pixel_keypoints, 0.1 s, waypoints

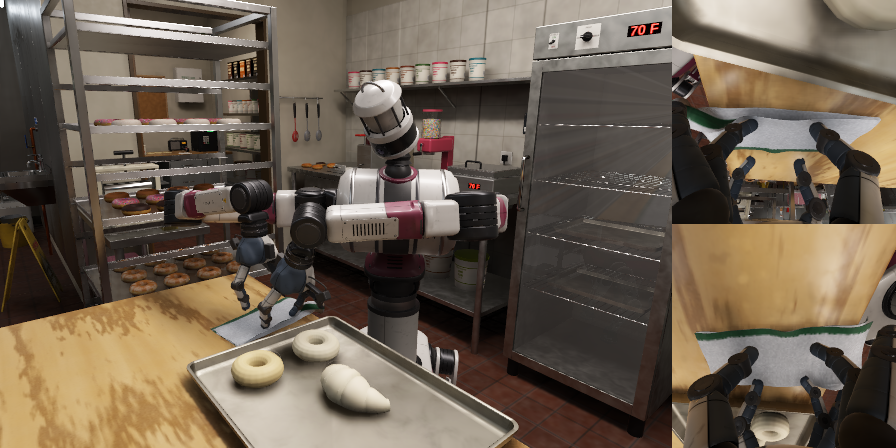R -175 169 1017, 4 98 18, 65 -17 74, 60, tips 0 -39 145, 23 101 130, 0 38 146, -23 102 129. L -121 199 962, -30 84 45, -66 16 -74, 60, tips 0 39 145, 23 -102 129, 0 -38 147, -23 -103 129. Camera 1350, 0 -97 -24

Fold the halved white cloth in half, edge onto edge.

R419535501408619498437603503t500499500i500501499m500501500r500500500 L458564501429640498458622503t500500500i500500500m500500500r500500500
